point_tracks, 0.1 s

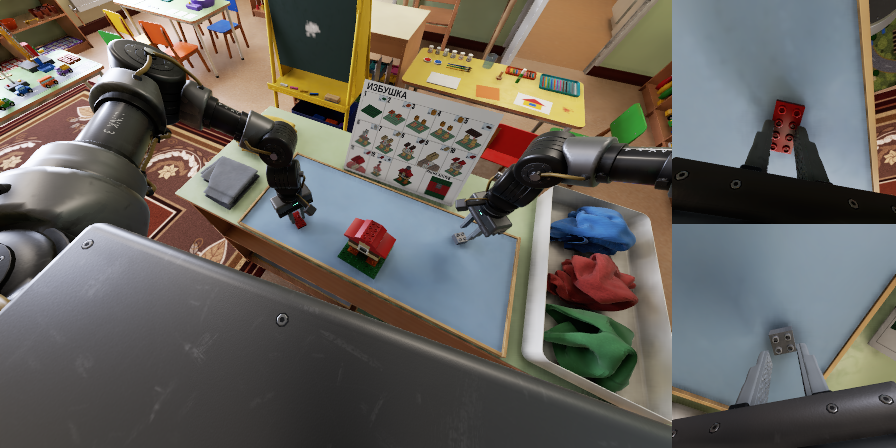R 392 20 664, 0 50 87, -21 -85 48, 30. L -128 -22 738, 0 49 87, -84 47 -26, 25. Base. Camera 661, 0 -49 -87
0: (491.7, 207.3, 0.560)
1: (471.4, 237.2, 0.652)
2: (463.0, 222.6, 0.676)
10: (289.7, 194.3, 0.633)
11: (290.1, 219.5, 0.732)
12: (302.2, 213.3, 0.744)
base: (0.000, 0.000, 0.000)

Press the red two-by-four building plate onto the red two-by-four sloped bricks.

0: (491.8, 207.2, 0.560)
1: (471.5, 237.2, 0.652)
2: (463.1, 222.5, 0.676)
10: (290.2, 192.1, 0.622)
11: (291.7, 217.3, 0.721)
12: (301.5, 212.4, 0.731)
